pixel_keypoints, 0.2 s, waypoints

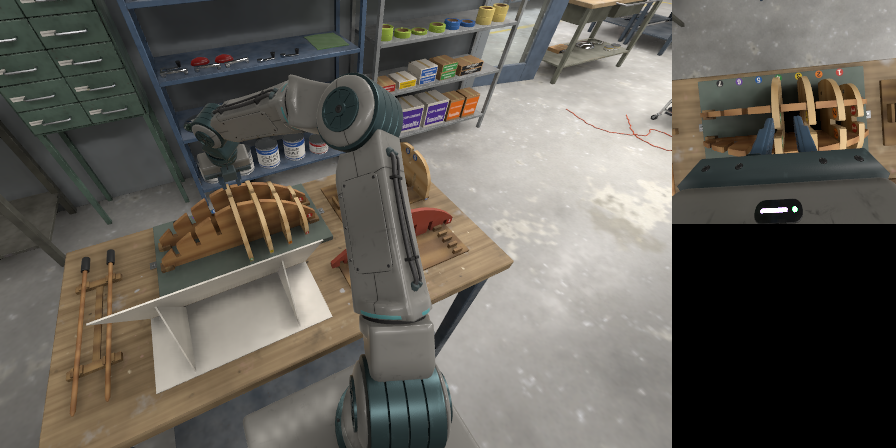R -283 -112 841, -15 39 91, 91 -31 29, 28. Base. Camera 1610, 0 -67 -74

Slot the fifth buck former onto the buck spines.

R408387503404431503421424503 B500500500
